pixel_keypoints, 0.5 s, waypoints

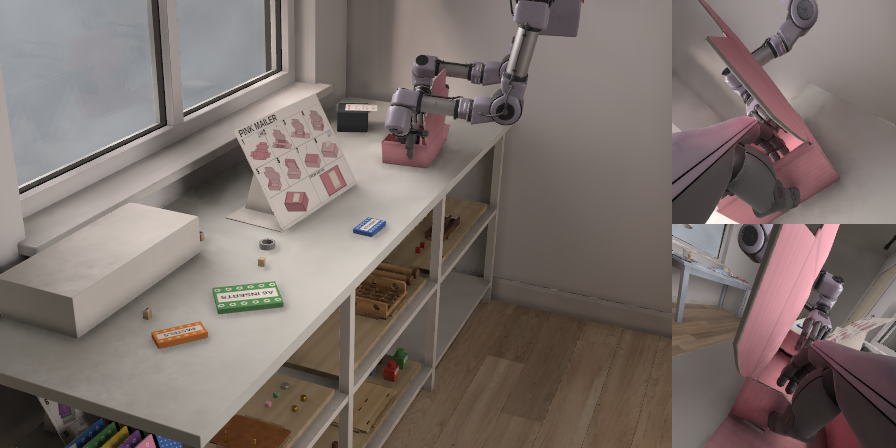R 311 -307 3077, 11 99 12, -26 14 -95, 32, tips 15 24 124, 23 72 125, 5 70 125, -13 70 121, -33 71 110. L 244 -233 2902, 8 74 67, -26 66 -70, 43, tips 15 -24 125, 24 -82 126, 5 -82 126, -11 -40 64, -27 -38 60. Base. Camera 1793, 1 -91 -41

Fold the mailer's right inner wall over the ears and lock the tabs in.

R591304506590357506587355502t500493500i500508500m500507500r500507500l498507500 L573349505572403502575393499t501494499i500504500m500503499r500499499l500500499 B500500500
